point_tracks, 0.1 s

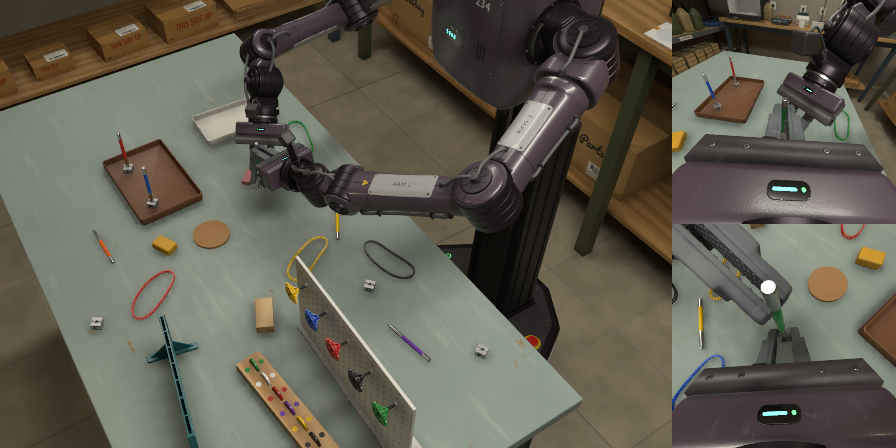R -165 -100 1639, -5 99 12, -100 -6 7, 19. L -160 -150 1567, -60 -37 71, 78 -46 42, 6. Base. Camera 1191, -1 -68 -73
0: (261.9, 122.2, 1.624)
1: (268.9, 177.8, 1.637)
2: (251.1, 176.8, 1.640)
10: (291.1, 169.7, 1.482)
11: (264.0, 148.8, 1.572)
12: (253.7, 154.2, 1.561)
base: (0.000, 0.000, 0.000)

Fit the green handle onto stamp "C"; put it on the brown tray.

0: (261.9, 121.8, 1.623)
1: (264.5, 177.2, 1.637)
2: (255.3, 176.7, 1.639)
10: (291.0, 172.2, 1.486)
11: (262.8, 152.0, 1.575)
12: (255.0, 156.0, 1.567)
